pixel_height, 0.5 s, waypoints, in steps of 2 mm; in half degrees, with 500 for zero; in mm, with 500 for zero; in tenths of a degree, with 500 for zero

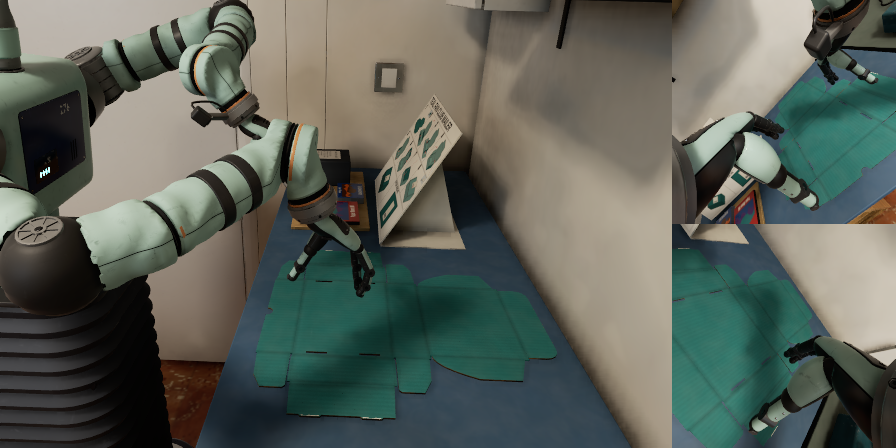R -3 381 625, -25 97 -3, 96 25 12, 81, tips 13 -10 103, 18 89 104, 3 90 105. L -95 296 791, 0 100 0, -100 0 1, 81, tips 13 10 103, 18 -89 104, 3 -90 105. Base. Camera 1382, 1 42 91, 100 -2 0

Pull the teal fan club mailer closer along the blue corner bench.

R326279501500500499500t500500500i500500500m500500500 L274182543500500500500 B497450494
